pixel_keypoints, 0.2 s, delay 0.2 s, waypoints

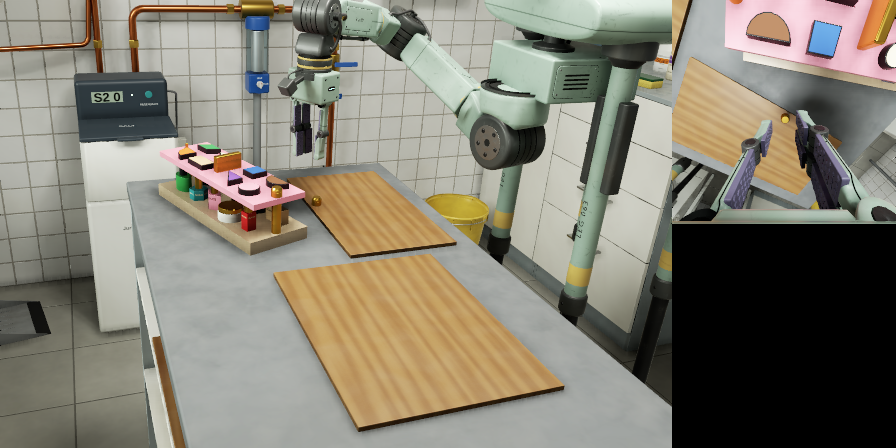R -48 -146 1311, -6 91 41, -77 -30 56, 30. Base. Camera 545, 5 -91 -41

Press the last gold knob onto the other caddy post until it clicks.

R483338537490432536471422536 B500500500
